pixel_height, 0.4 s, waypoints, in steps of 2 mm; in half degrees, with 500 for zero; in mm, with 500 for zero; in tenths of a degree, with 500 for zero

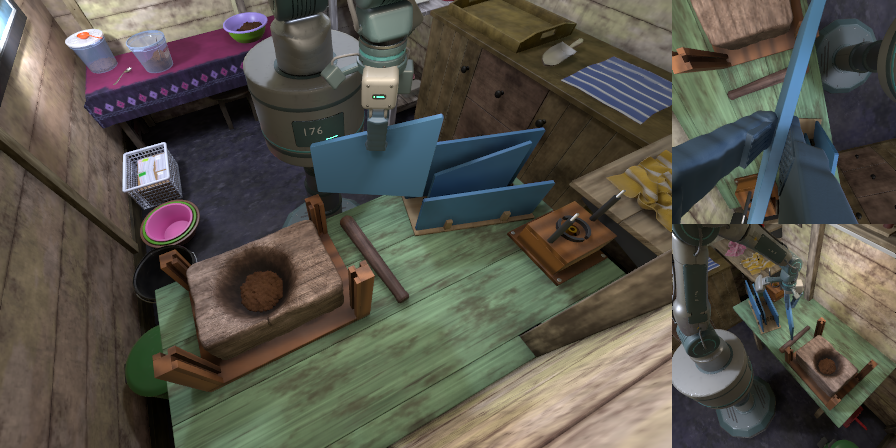R 52 365 428, 1 100 1, 12 -1 99, 9. Base. Camera 1504, -5 83 56, 100 6 0

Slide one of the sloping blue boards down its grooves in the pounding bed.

R299168575499538501491 B500500500
